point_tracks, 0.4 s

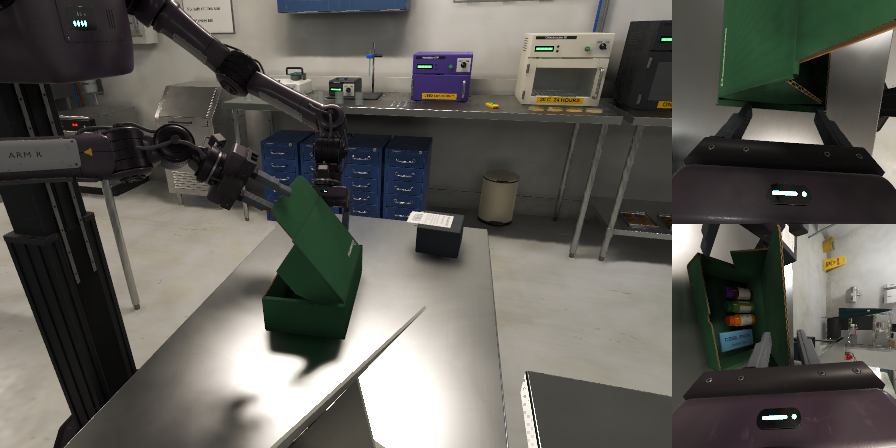R -109 -46 803, 83 41 37, 55 -71 -44, 36. L -32 29 1018, -7 100 -3, -98 -7 18, 90. Base. Camera 544, -1 -91 -42
0: (219.4, 169.8, 0.759)
1: (271.0, 209.5, 0.816)
2: (285.4, 187.8, 0.791)
10: (325.6, 185.8, 1.022)
11: (299.9, 233.5, 1.028)
12: (344.4, 236.8, 1.008)
base: (0.000, 0.000, 0.000)

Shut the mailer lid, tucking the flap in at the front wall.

0: (222.5, 199.1, 0.785)
1: (283.4, 218.4, 0.821)
2: (286.3, 209.6, 0.811)
10: (325.3, 191.0, 1.028)
11: (299.9, 238.4, 1.034)
12: (344.2, 241.6, 1.015)
